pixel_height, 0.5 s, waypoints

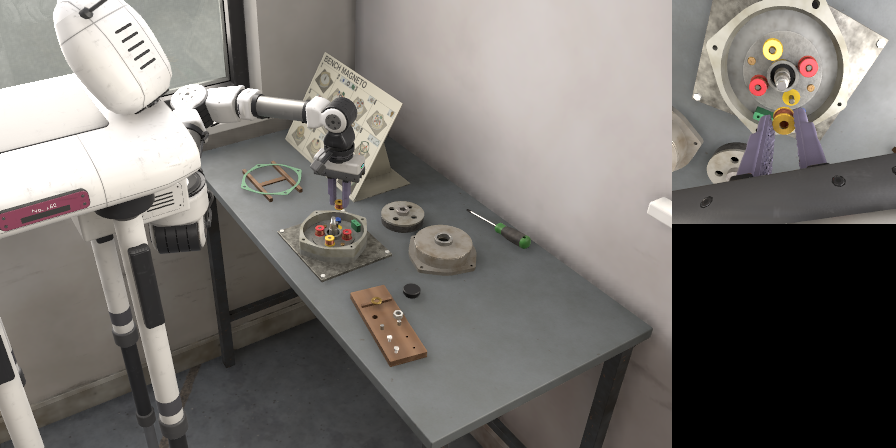R 4 951 1458, 0 100 0, -93 0 37, 21. Base. Camera 1065, 0 57 82, 100 0 0

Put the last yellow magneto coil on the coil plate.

R336212072500500500479
